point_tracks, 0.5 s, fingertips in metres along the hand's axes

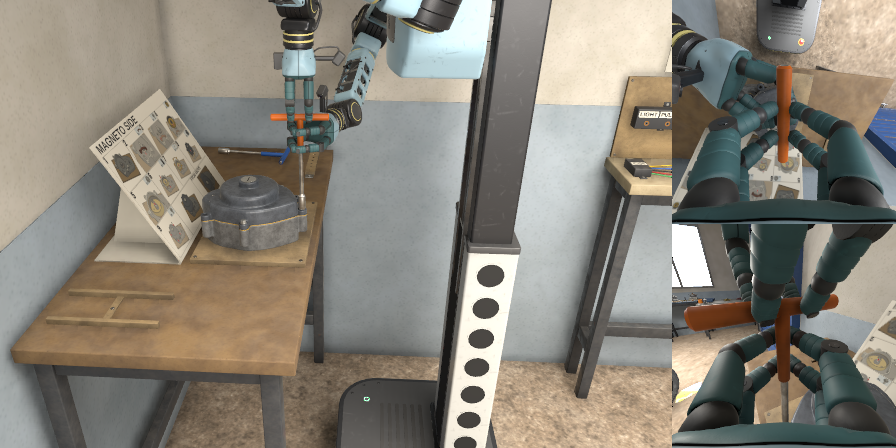R -81 -173 1223, -45 39 -80, -89 -21 40, 0, tips 19 -6 130, 19 4 130, -19 6 130, -19 -5 130. L -74 -226 1206, -1 88 47, 4 47 -88, 8, tips 18 12 130, 19 -13 130, -19 -13 131, -19 12 131. Base. Camera 1520, 0 -88 -47
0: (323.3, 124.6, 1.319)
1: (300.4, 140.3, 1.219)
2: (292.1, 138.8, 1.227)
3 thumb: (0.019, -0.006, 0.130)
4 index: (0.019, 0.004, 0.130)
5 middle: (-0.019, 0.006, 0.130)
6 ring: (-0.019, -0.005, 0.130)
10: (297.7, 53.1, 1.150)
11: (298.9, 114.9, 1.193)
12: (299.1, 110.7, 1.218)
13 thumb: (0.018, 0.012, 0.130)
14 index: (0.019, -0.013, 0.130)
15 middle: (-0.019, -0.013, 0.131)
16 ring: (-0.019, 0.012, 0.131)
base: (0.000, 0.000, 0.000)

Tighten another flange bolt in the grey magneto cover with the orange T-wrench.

0: (323.4, 124.6, 1.320)
1: (300.5, 140.2, 1.219)
2: (292.2, 138.7, 1.227)
3 thumb: (0.019, 0.007, 0.123)
4 index: (0.019, -0.017, 0.117)
5 middle: (-0.019, -0.015, 0.118)
6 ring: (-0.019, 0.016, 0.118)
10: (297.9, 52.8, 1.149)
11: (299.0, 117.2, 1.178)
12: (299.5, 108.1, 1.233)
13 thumb: (0.018, 0.028, 0.131)
14 index: (0.019, -0.031, 0.130)
15 middle: (-0.019, -0.030, 0.131)
16 ring: (-0.019, 0.028, 0.131)
